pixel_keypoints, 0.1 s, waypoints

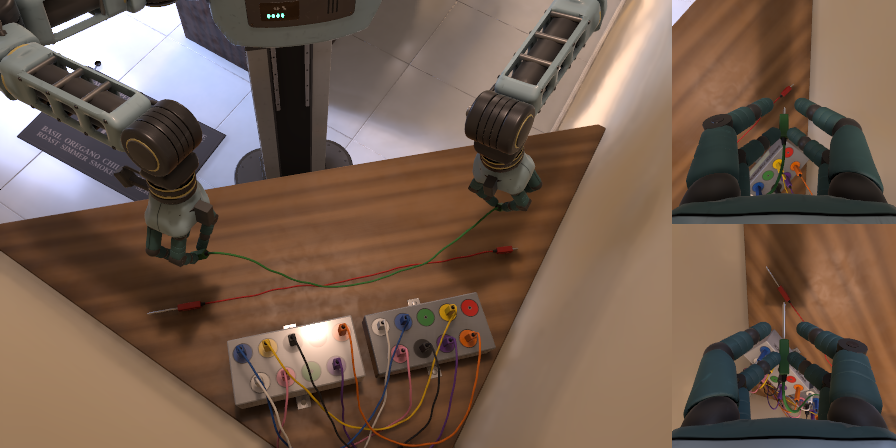R -225 34 735, -12 60 79, 40 -70 59, 25, tips 19 -21 131, 19 21 131, -19 11 129, -19 -11 129. L 283 -50 820, 33 37 87, 80 38 -46, 21, tips 19 18 131, 19 -19 131, -19 -11 129, -19 11 129. Base. Camera 906, 5 -42 -91

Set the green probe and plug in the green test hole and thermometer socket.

R326438435344549433367517432t500500499i500499500m500480489r500520489 L677384448681461453654454446t500500500i500500500m500520489r500479490 B501500500
